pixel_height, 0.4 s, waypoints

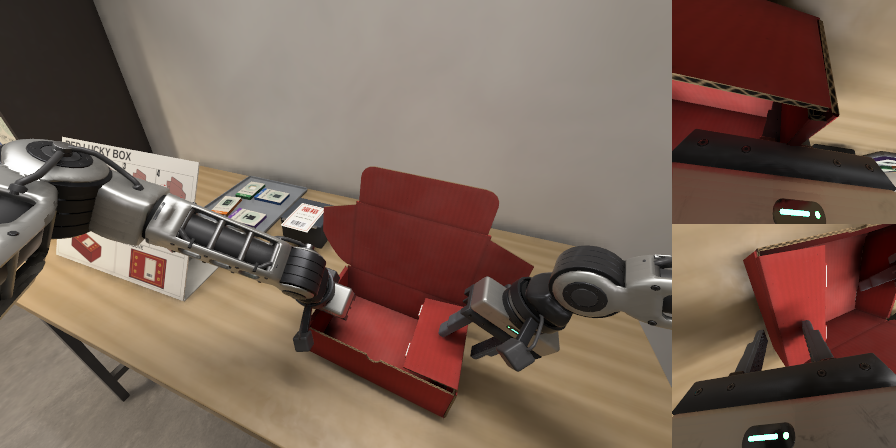R 203 424 265, -34 91 23, -82 -41 40, 50. L -7 484 377, 21 89 41, -89 0 45, 9. Base. Camera 509, 0 59 81, 100 0 0

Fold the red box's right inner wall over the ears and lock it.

R449340066507508452494 L331308015502499500499 B500500500
